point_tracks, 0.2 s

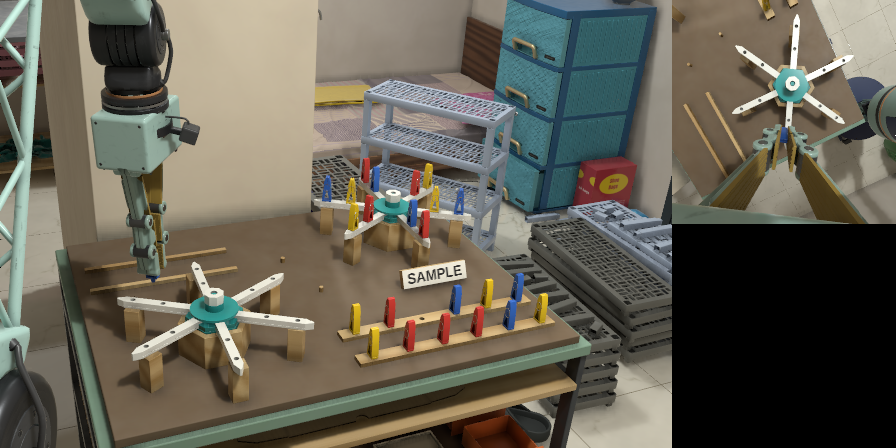R -279 50 1227, -1 89 45, -21 44 -87, 11. Base. Camera 1538, 5 -89 -45
0: (142.8, 183.5, 1.173)
1: (154.3, 251.4, 1.241)
2: (145.8, 261.1, 1.213)
base: (0.000, 0.000, 0.000)

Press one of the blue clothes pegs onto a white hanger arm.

0: (127.3, 194.1, 1.176)
1: (134.9, 262.7, 1.239)
2: (129.9, 269.2, 1.221)
